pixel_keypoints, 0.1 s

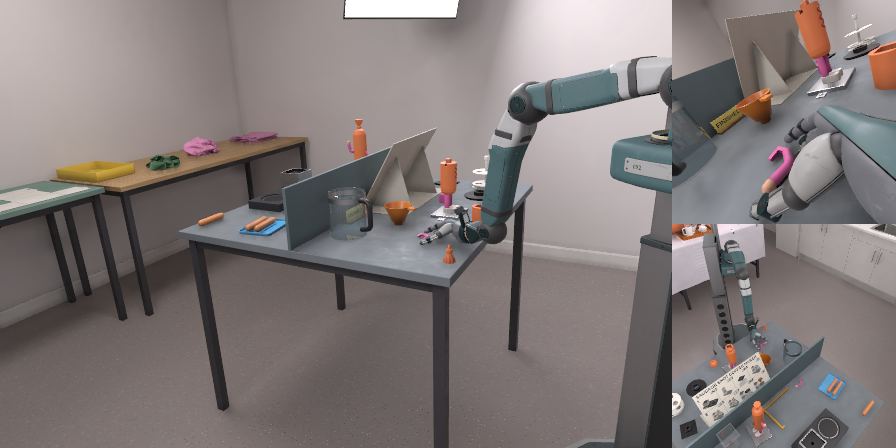R 282 38 1507, -85 33 40, 30 -32 90, 58, tips 15 -3 124, 15 96 126, 6 43 74. Base. Camera 536, -7 -95 -31

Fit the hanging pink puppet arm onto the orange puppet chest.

R624500502586525505589513499t500500500i500500500m500501499 B500500500
